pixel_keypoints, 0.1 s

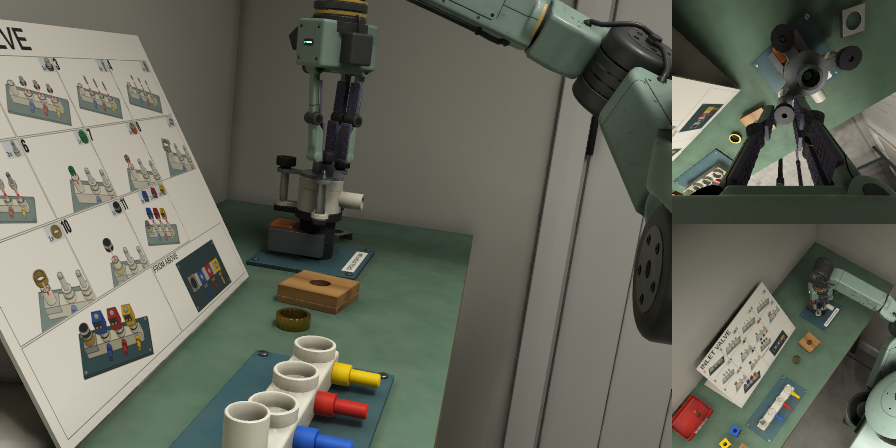R -10 -95 902, -10 97 21, 78 -6 63, 24. Base. Camera 261, 10 -97 -21

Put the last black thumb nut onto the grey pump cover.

R499236501476385503502385500 B500500500
